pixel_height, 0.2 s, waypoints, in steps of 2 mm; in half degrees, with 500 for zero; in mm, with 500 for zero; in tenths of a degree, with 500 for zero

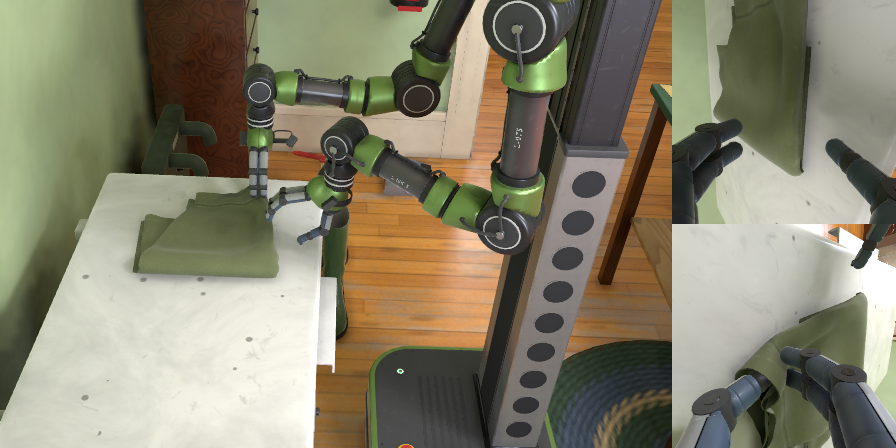R -132 1034 1449, 1 74 -67, 2 -67 -74, 0, tips 0 -9 146, 12 5 147, -12 5 148. L -60 1003 1286, -71 70 -2, 70 71 1, 75, tips 0 47 145, 12 -45 147, -12 -45 147. Base. Camera 1929, 2 61 79, 100 -4 0

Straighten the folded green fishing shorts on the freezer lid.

R258191445500500500500t500519491i500488494m500485492 L293222467500500500500t500500500i500500500m500500500 B500500500
